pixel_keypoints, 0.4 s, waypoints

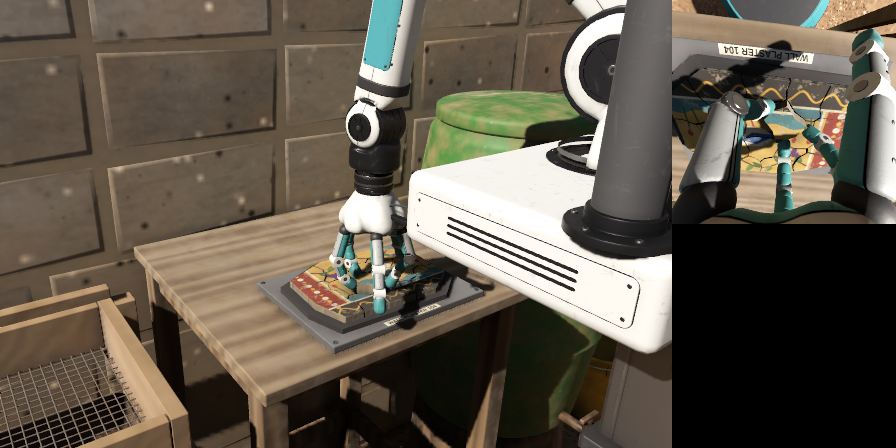R 56 86 954, -1 93 37, -97 -9 22, 48, tips 0 -31 147, 102 -33 138, 19 26 147, -19 26 147, -101 -33 138. Base. Camera 488, 1 -93 -37

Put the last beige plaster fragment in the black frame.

R536478502549584504517579500t500504498i501499499m500496499r500497499l500500500 B501500500
